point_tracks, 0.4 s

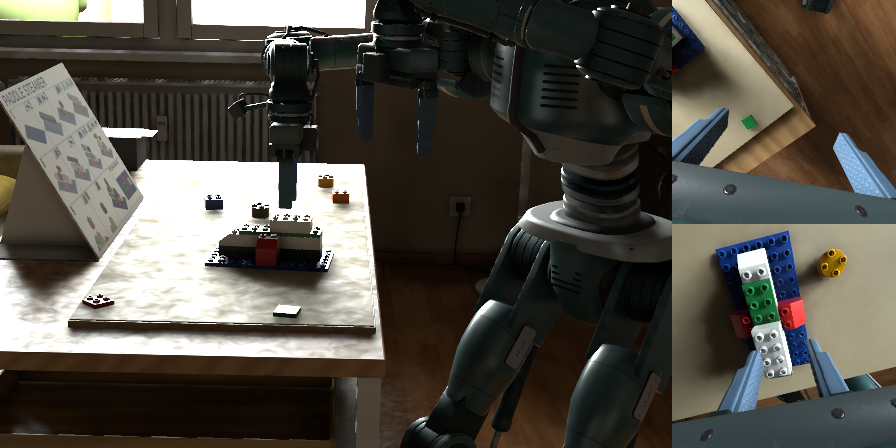R -76 -43 1758, -3 97 25, 8 -25 97, 45. L 77 -114 1488, -2 97 25, 61 22 -76, 110. Base. Camera 520, 2 -97 -25
0: (288.1, 120.1, 1.728)
1: (284.1, 200.6, 1.726)
2: (289.3, 191.3, 1.789)
10: (396.2, 45.9, 1.458)
11: (425.6, 144.8, 1.438)
12: (362.3, 129.4, 1.538)
base: (0.000, 0.000, 0.000)

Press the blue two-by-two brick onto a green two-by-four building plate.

0: (264.2, 112.4, 1.813)
1: (262.5, 189.2, 1.811)
2: (265.0, 180.6, 1.875)
10: (396.0, 45.8, 1.458)
11: (425.5, 144.6, 1.439)
12: (362.2, 129.3, 1.538)
